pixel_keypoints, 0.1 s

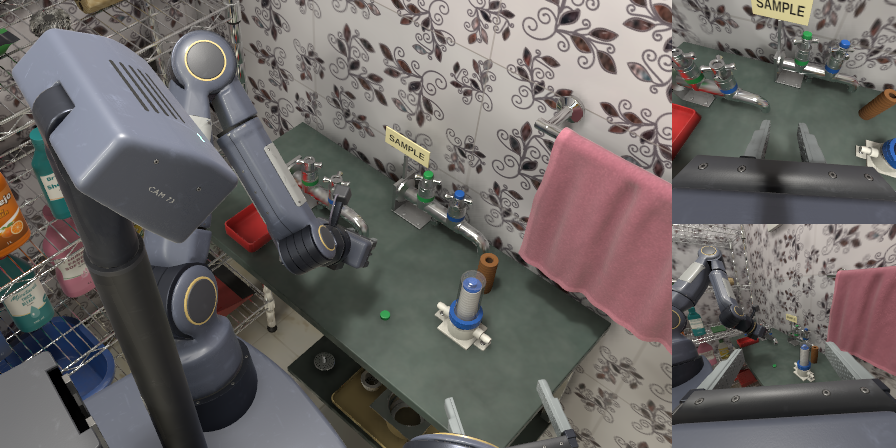R 203 222 910, -17 -69 70, 98 -17 7, 110. L 44 27 1319, 40 -4 92, 85 39 -35, 36. Base. Camera 1123, 0 -66 -75

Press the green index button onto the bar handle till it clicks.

R694879500 L502570488544575485519553488 B500500500
